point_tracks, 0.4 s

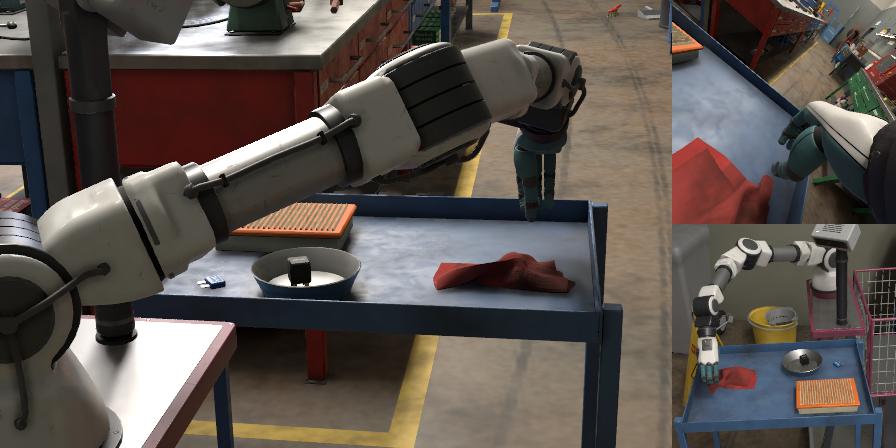R 272 -24 1574, 6 95 30, 11 -30 95, 29, tips 15 25 124, 21 69 125, 4 69 125, -13 69 122. Camera 576, -3 -95 -32
0: (528.5, 122.4, 1.538)
1: (529.9, 211.2, 1.551)
2: (528.0, 201.1, 1.597)
3: (0.015, 0.025, 0.124)
4: (0.021, 0.069, 0.125)
5: (0.004, 0.069, 0.125)
6: (-0.013, 0.069, 0.122)

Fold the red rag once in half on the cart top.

0: (517.1, 127.2, 1.538)
1: (515.7, 216.2, 1.548)
2: (524.5, 206.9, 1.591)
